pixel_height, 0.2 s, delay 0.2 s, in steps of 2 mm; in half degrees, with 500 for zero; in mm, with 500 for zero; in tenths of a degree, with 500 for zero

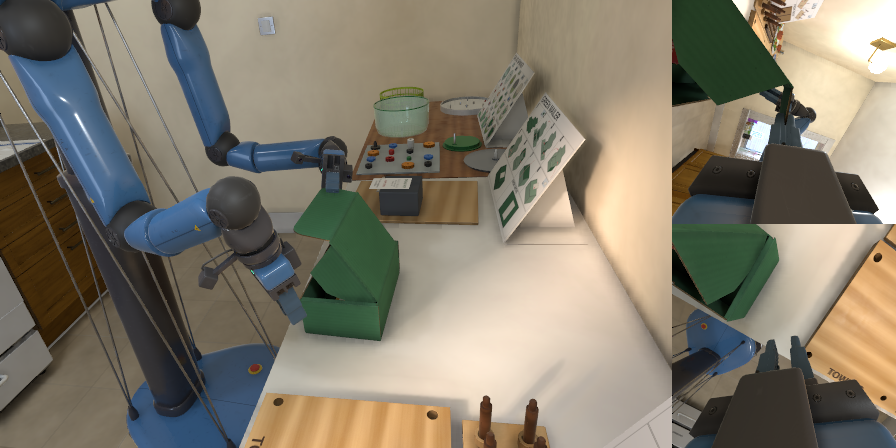R -126 478 614, 21 97 12, 50 0 -87, 21. L -53 405 919, -1 5 -100, 18 -98 -5, 2. Base. Camera 1426, -5 47 88, 99 11 0

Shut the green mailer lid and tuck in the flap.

R292309474 L331190511500500500520 B500500500
